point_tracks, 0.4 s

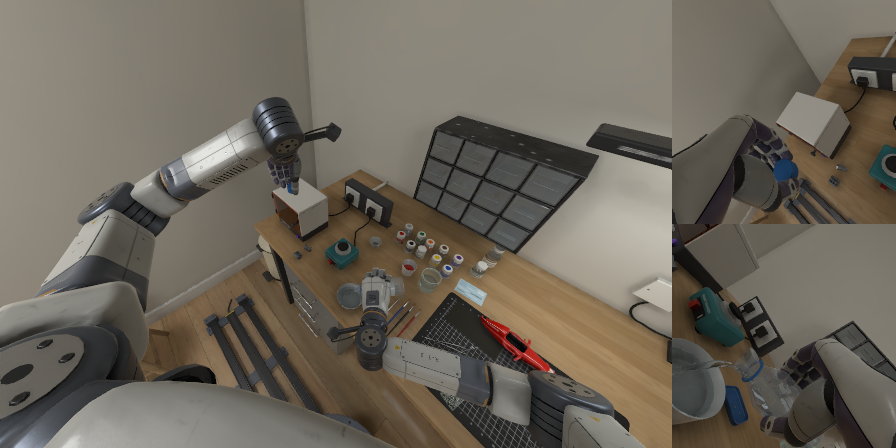R 126 193 696, 38 10 92, -11 -98 15, 47, tips 17 12 125, 20 74 126, 3 74 126, -13 73 121, -27 66 109. L -110 -101 595, 0 71 71, 26 68 -68, 20, tips 15 -30 124, 20 -64 125, 3 -66 124, -12 -61 122, -27 -62 109. Base. Head 20 45. Camera 717, 0 -71 -71
0: (366.1, 292.0, 0.585)
1: (377.1, 296.3, 0.691)
2: (374.2, 274.0, 0.701)
3: (0.017, 0.012, 0.125)
4: (0.020, 0.074, 0.126)
5: (0.003, 0.074, 0.126)
6: (-0.013, 0.073, 0.121)
7: (-0.027, 0.066, 0.109)
10: (286.6, 141.6, 0.511)
11: (294.6, 189.6, 0.582)
12: (292.5, 181.0, 0.609)
13: (0.015, -0.030, 0.124)
14: (0.020, -0.064, 0.125)
15: (0.003, -0.066, 0.124)
16: (-0.012, -0.061, 0.122)
17: (-0.027, -0.062, 0.109)
base: (0.000, 0.000, 0.000)
head: (0.349, 0.788)

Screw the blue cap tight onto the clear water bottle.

0: (376.2, 289.9, 0.579)
1: (376.6, 293.7, 0.691)
2: (376.8, 276.2, 0.700)
3: (0.019, 0.052, 0.113)
4: (0.020, 0.050, 0.119)
5: (0.004, 0.061, 0.122)
6: (-0.013, 0.069, 0.121)
10: (286.6, 141.6, 0.510)
11: (294.2, 187.9, 0.587)
12: (292.9, 182.5, 0.604)
13: (0.019, -0.060, 0.112)
14: (0.020, -0.045, 0.118)
15: (0.004, -0.053, 0.119)
